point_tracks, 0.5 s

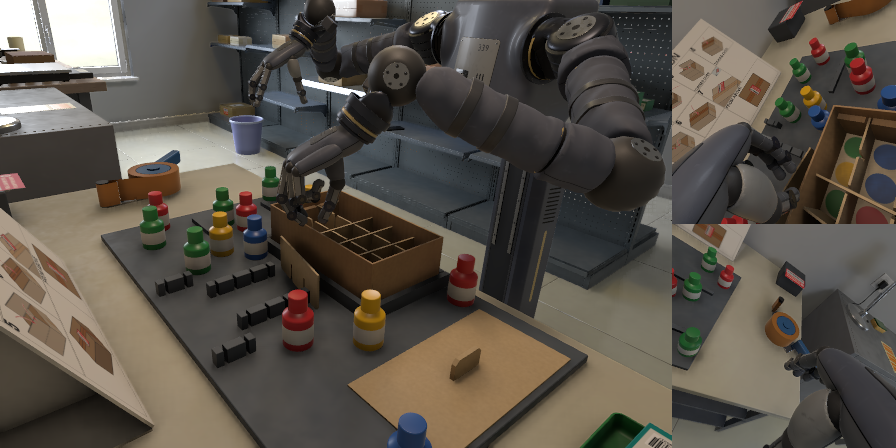R -132 -292 1119, -3 91 41, -91 15 -38, 96, tips 15 -12 123, 21 106 124, 4 106 125, -13 107 122, -28 104 102. L -33 -14 682, -3 91 41, 100 1 3, 14, tips 15 -32 124, 24 -61 125, 7 -62 125, -10 -41 65, -22 -39 59. Base. Camera 386, 3 -91 -41
0: (278.2, 45.1, 1.070)
1: (302.4, 98.2, 1.142)
2: (255.3, 100.4, 1.097)
3: (0.015, -0.012, 0.123)
4: (0.021, 0.106, 0.124)
5: (0.004, 0.106, 0.125)
6: (-0.013, 0.107, 0.122)
7: (-0.028, 0.104, 0.102)
10: (312.4, 130.4, 0.634)
11: (323.7, 213.3, 0.683)
12: (300.0, 213.0, 0.682)
13: (0.015, -0.032, 0.124)
14: (0.024, -0.061, 0.125)
15: (0.007, -0.062, 0.125)
16: (-0.010, -0.041, 0.065)
17: (-0.022, -0.039, 0.059)
base: (0.000, 0.000, 0.000)

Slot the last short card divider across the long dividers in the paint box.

0: (278.1, 45.2, 1.070)
1: (302.3, 98.2, 1.142)
2: (255.2, 100.5, 1.097)
10: (297.0, 143.6, 0.617)
11: (311.0, 225.1, 0.673)
12: (288.3, 229.0, 0.661)
13: (0.014, -0.032, 0.124)
17: (-0.021, -0.039, 0.060)
